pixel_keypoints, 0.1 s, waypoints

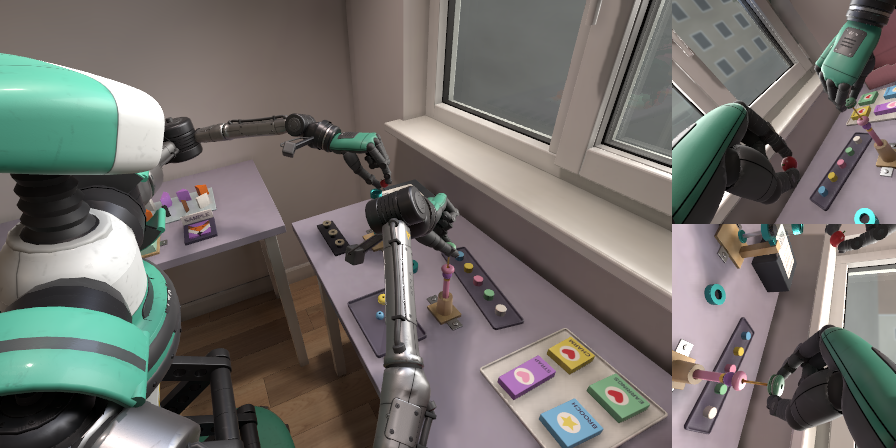R 206 39 645, 72 55 42, -4 -57 82, 9, tips 15 30 124, 16 64 126, 7 44 66, -10 42 59, -22 41 53. L 99 -93 758, 58 78 24, -68 30 67, 5, tips 15 -33 124, 16 -60 126, 7 -45 63, -10 -43 56, -22 -42 51. Base. Camera 603, -11 -81 -57

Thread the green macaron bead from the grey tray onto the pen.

R569481510613542515609532503t501505499i501495499m500500500r500500499l500500500 L513363498542436496548431502t502486496i503515495m500500500r500500500l501501501 B500501500
